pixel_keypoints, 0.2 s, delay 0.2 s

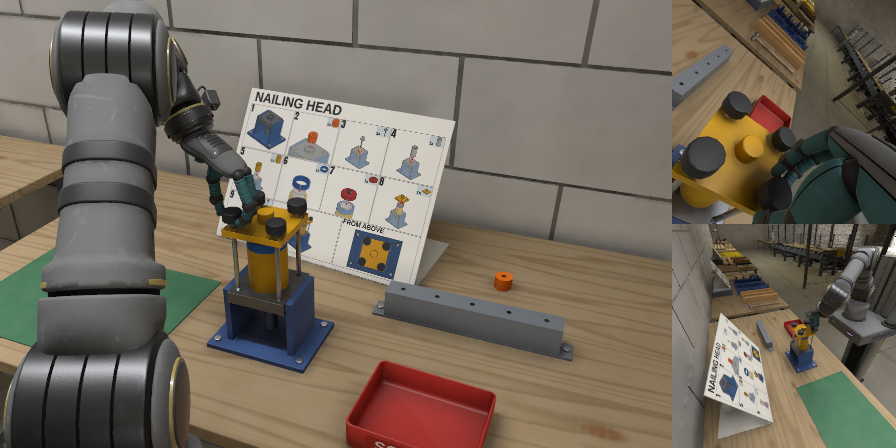R -141 -15 837, 0 88 47, 79 29 -54, 31, tips 13 18 104, 20 61 106, 6 61 105. Base. Camera 605, 0 -88 -47

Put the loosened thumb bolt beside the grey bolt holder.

R389356499386475496407488503t500505500i500494500m500495500 B500500500
